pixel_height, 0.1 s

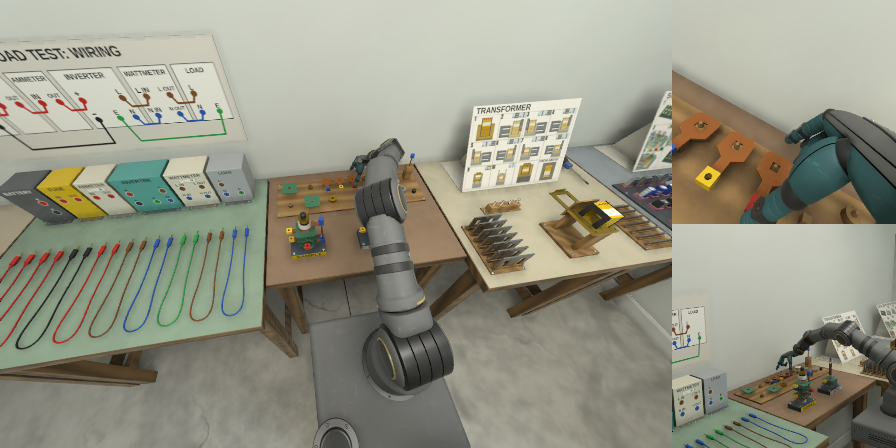R 68 569 682, -38 92 -6, -15 0 99, 56, tips 13 -8 104, 12 85 105, 5 37 62. Base. Head -10 52. Camera 614, 0 79 61, 100 0 0

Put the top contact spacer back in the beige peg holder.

R353172054500500500500t500500501i500502500m500500500 B500500500
